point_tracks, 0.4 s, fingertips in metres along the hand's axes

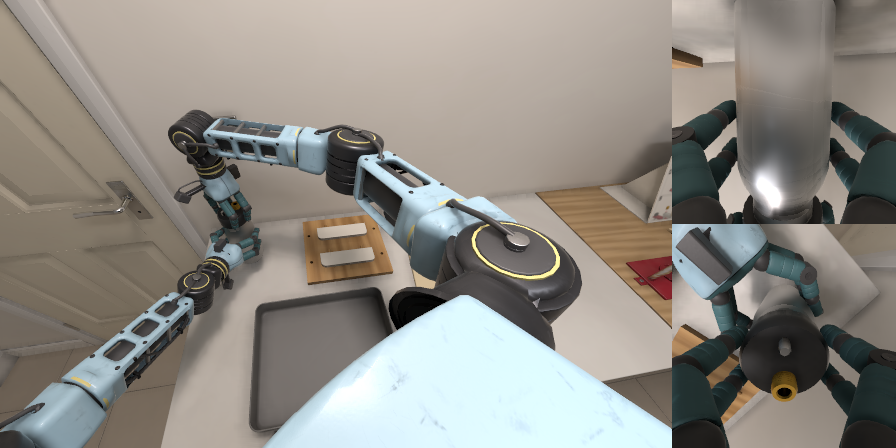R -266 -26 629, 0 65 76, -76 -49 42, 57, tips 19 -36 131, 19 37 131, -19 37 131, -19 -37 131. L -267 34 693, 8 -48 87, -100 -6 6, 71, tips 18 43 131, 19 -44 131, -19 -43 131, -19 43 131. Base. Head -47 49. Camera 643, 0 -65 -76
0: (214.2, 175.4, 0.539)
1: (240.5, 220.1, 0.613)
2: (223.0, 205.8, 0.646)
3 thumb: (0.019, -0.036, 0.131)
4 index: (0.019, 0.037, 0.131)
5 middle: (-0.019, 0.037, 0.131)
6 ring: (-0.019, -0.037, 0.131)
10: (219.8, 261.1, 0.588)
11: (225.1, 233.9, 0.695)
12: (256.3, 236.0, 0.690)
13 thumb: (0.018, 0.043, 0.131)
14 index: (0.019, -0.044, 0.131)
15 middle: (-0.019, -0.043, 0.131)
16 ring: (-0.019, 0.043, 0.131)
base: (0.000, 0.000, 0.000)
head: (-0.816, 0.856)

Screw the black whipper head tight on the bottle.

0: (214.4, 176.0, 0.540)
1: (226.7, 222.2, 0.611)
2: (236.4, 204.7, 0.651)
3 thumb: (0.019, -0.025, 0.129)
4 index: (0.019, 0.020, 0.128)
5 middle: (-0.019, 0.020, 0.128)
6 ring: (-0.019, -0.019, 0.128)
10: (219.9, 261.6, 0.589)
11: (227.6, 234.5, 0.696)
12: (253.7, 236.3, 0.692)
13 thumb: (0.019, 0.027, 0.130)
14 index: (0.020, -0.019, 0.128)
15 middle: (-0.018, -0.018, 0.127)
16 ring: (-0.018, 0.018, 0.128)
